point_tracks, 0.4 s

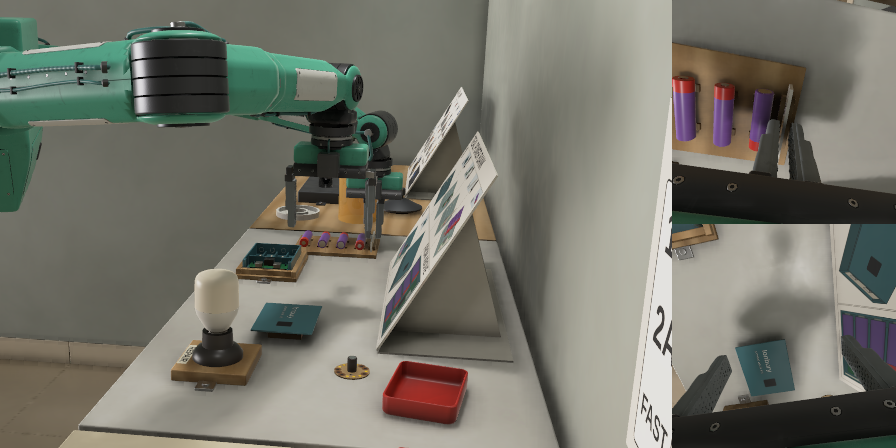R -9 -5 1235, -2 97 25, 99 5 -11, 110. L 76 15 1605, -2 96 26, 99 5 -11, 10. Camera 460, 2 -97 -25
0: (330.7, 143.9, 1.205)
1: (288.3, 217.5, 1.242)
2: (370.2, 221.7, 1.228)
10: (374.1, 172.7, 1.573)
11: (379.7, 230.7, 1.603)
12: (364.9, 230.0, 1.606)

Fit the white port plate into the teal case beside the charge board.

0: (330.9, 144.0, 1.205)
1: (288.5, 217.7, 1.242)
2: (370.5, 221.9, 1.228)
10: (374.0, 174.3, 1.574)
11: (379.7, 232.2, 1.604)
12: (364.8, 231.5, 1.607)
